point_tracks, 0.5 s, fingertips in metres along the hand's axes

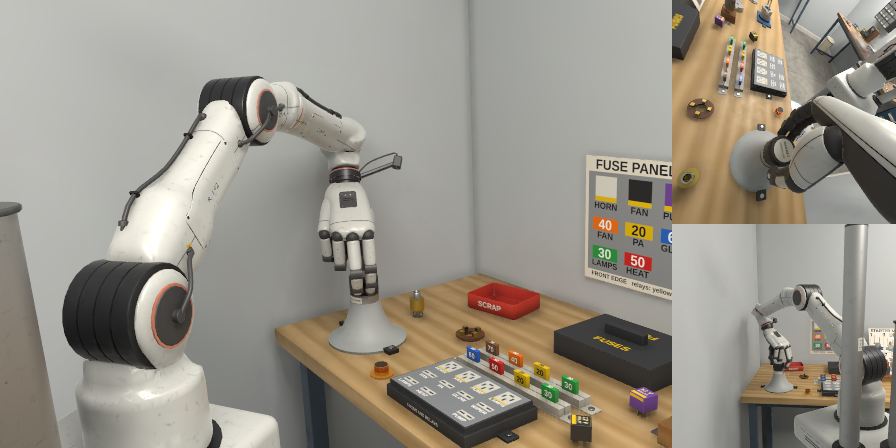R 55 109 1306, 8 93 36, 0 37 -93, 62, tips 21 25 177, 34 108 178, 9 108 178, -14 57 93, -30 55 84. Base. Camera 536, -7 -97 -22
0: (357.9, 221.6, 1.262)
1: (361.2, 267.5, 1.344)
2: (362.7, 285.2, 1.267)
3 thumb: (0.021, 0.025, 0.177)
4 index: (0.034, 0.108, 0.178)
5 middle: (0.009, 0.108, 0.178)
6 ring: (-0.014, 0.057, 0.093)
7 little: (-0.030, 0.055, 0.084)
base: (0.000, 0.000, 0.000)

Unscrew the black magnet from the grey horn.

0: (353.5, 222.1, 1.265)
1: (372.0, 268.2, 1.336)
2: (351.6, 285.4, 1.274)
